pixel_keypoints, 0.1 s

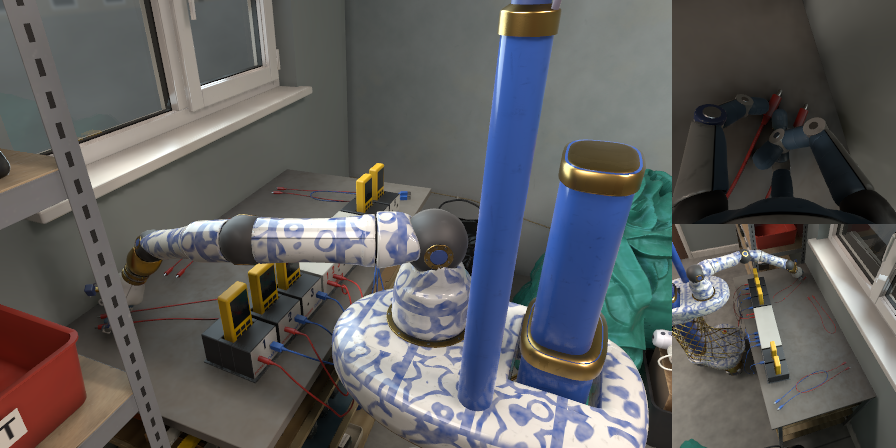R -562 234 1156, -58 73 35, -24 -57 79, 20, tips 0 -28 142, -18 -10 95, -1 -5 143. Base. Camera 1501, -4 -88 -47

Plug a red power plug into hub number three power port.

R293591500271652496273630504t500488497i500500501m493499501 B500500500
